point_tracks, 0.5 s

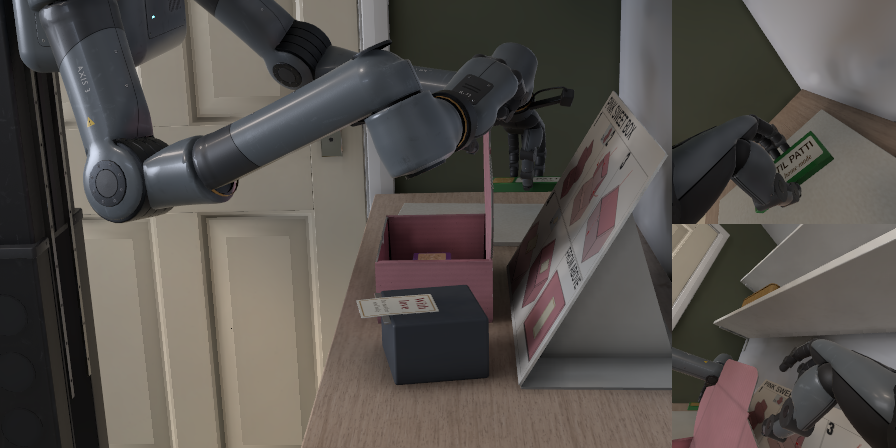R 180 -131 1238, 34 27 90, 51 -86 6, 46, tips 17 3 124, 27 88 125, 6 44 75, -13 40 67. L 330 -80 1784, 5 96 27, -31 27 -91, 45, tips 17 -17 123, 26 -79 124, 6 -79 124, -15 -78 121. Base. Camera 506, -5 -96 -27
0: (465.4, 70.9, 1.130)
1: (474.2, 135.5, 1.236)
2: (502.3, 87.7, 1.240)
3: (0.017, 0.003, 0.124)
4: (0.027, 0.088, 0.125)
5: (0.006, 0.044, 0.075)
6: (-0.013, 0.040, 0.067)
10: (529.3, 105.7, 1.752)
11: (526.5, 180.4, 1.754)
12: (531.9, 171.5, 1.814)
13: (0.017, -0.017, 0.123)
14: (0.026, -0.079, 0.124)
15: (0.006, -0.079, 0.124)
16: (-0.015, -0.078, 0.121)
base: (0.000, 0.000, 0.000)

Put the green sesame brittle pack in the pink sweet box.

0: (464.7, 70.6, 1.130)
1: (473.6, 135.2, 1.236)
2: (501.8, 87.4, 1.240)
10: (477.2, 95.2, 1.698)
11: (468.4, 170.6, 1.714)
12: (487.2, 164.7, 1.748)
13: (0.017, -0.026, 0.122)
14: (0.026, -0.073, 0.124)
15: (0.006, -0.076, 0.124)
16: (-0.015, -0.076, 0.121)
